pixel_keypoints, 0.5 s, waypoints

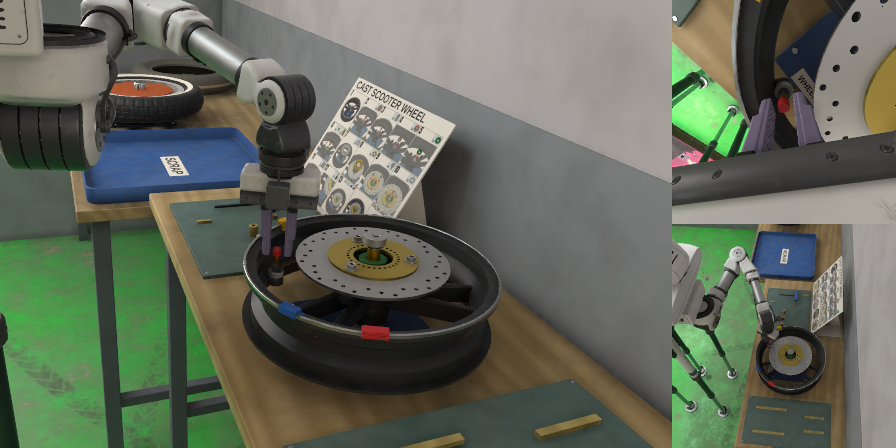R -88 33 965, -9 91 40, 100 9 0, 22. Base. Camera 541, 8 -91 -40

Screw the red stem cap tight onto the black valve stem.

R444419500434531499448532501 B501500500
